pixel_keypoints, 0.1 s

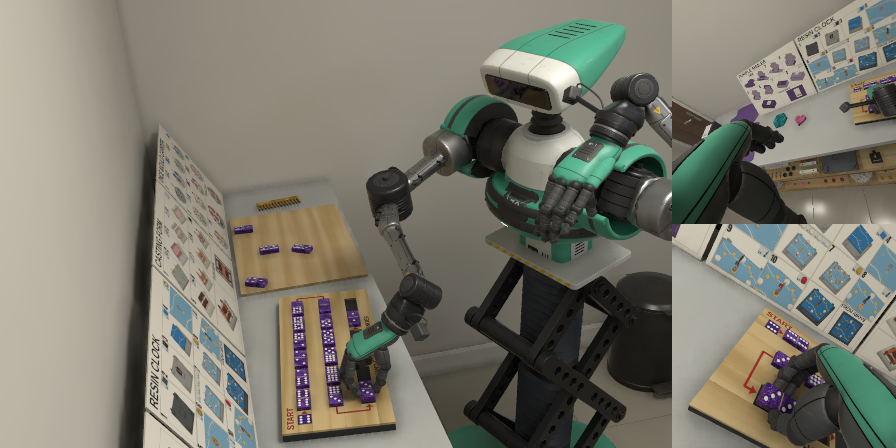R 59 316 1450, 2 92 38, -100 5 -6, 21, tips 15 29 124, 24 65 125, 6 65 125, -10 42 56, -22 42 51. L 368 -6 1195, 4 89 45, 83 -28 48, 96, tips 15 12 123, 21 -106 124, 4 -106 125, -13 -107 122, -28 -104 102. Base. Camera 992, -7 -88 -46

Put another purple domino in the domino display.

R527667494536743499523744500t502516495i499493498m500491497r500500500l500500500 L736388500 B500500500
